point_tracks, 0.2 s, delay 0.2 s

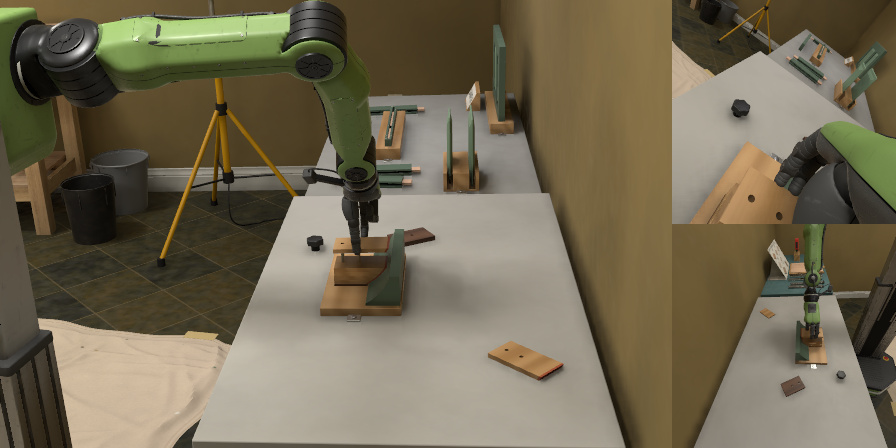R 40 28 1749, 5 93 37, 11 -37 92, 52, tips 14 10 124, 24 77 126, 6 77 125, -10 43 57. Base. Camera 771, -5 -93 -37
0: (354.0, 176.5, 1.705)
1: (355.0, 245.8, 1.716)
2: (358.7, 230.6, 1.782)
3: (0.014, 0.010, 0.124)
4: (0.024, 0.077, 0.126)
5: (0.006, 0.077, 0.125)
6: (-0.010, 0.043, 0.057)
base: (0.000, 0.000, 0.000)

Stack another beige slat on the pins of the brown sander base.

0: (354.1, 180.6, 1.707)
1: (355.5, 248.1, 1.725)
2: (358.4, 235.9, 1.778)
3: (0.014, 0.019, 0.125)
4: (0.023, 0.072, 0.125)
5: (0.006, 0.074, 0.124)
